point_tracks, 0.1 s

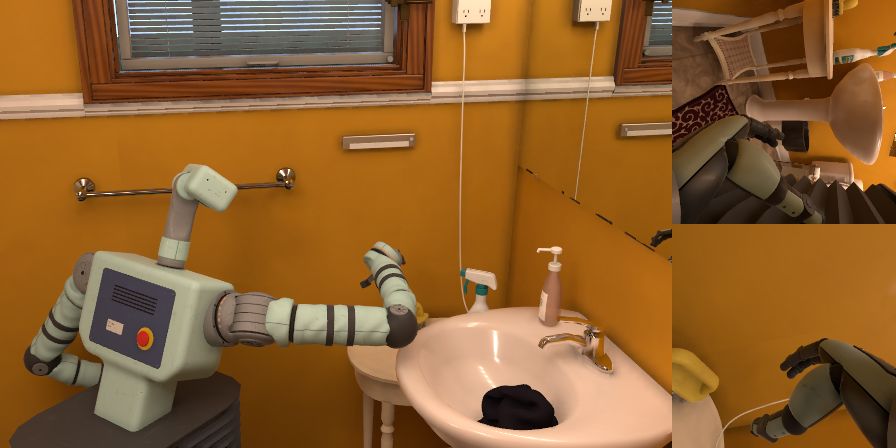R 181 133 2053, 51 59 63, -11 -68 73, 61, tips 13 3 104, 18 76 105, 4 76 105. L -341 456 1959, 55 -14 -82, -76 -50 -42, 81, tips 13 10 103, 18 -89 104, 3 -90 105. Camera 1700, 0 -94 -34
0: (380.5, 246.5, 1.977)
1: (403.8, 282.3, 2.024)
2: (398.5, 261.0, 2.082)
3: (0.013, 0.003, 0.104)
4: (0.018, 0.076, 0.105)
5: (0.004, 0.076, 0.105)
10: (186.5, 395.0, 2.058)
11: (188.1, 389.6, 1.938)
12: (220.1, 405.1, 1.981)
13: (0.013, 0.010, 0.103)
14: (0.018, -0.089, 0.104)
15: (0.003, -0.090, 0.105)

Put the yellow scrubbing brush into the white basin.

0: (377.3, 248.5, 2.021)
1: (400.6, 284.8, 2.059)
2: (392.7, 266.8, 2.124)
3: (0.013, 0.002, 0.104)
4: (0.018, 0.077, 0.105)
10: (186.5, 395.0, 2.058)
11: (188.0, 389.6, 1.938)
12: (220.0, 405.1, 1.981)
15: (0.003, -0.089, 0.105)
